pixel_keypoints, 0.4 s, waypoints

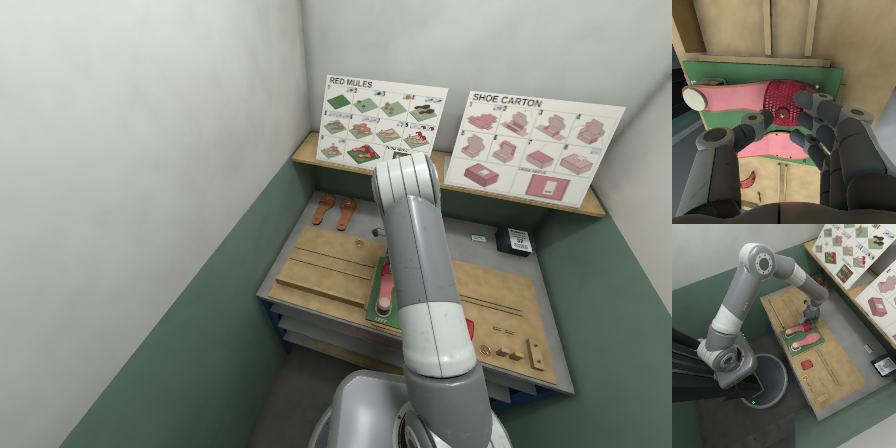R 225 158 976, -3 80 60, 32 -56 77, 31, tips 0 -26 176, 30 21 177, 0 28 179, -30 20 177. Base. Camera 1712, 0 -68 -73

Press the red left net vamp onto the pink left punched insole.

R562526508556566513557557501t500506498i500501500m500492498 B500500499
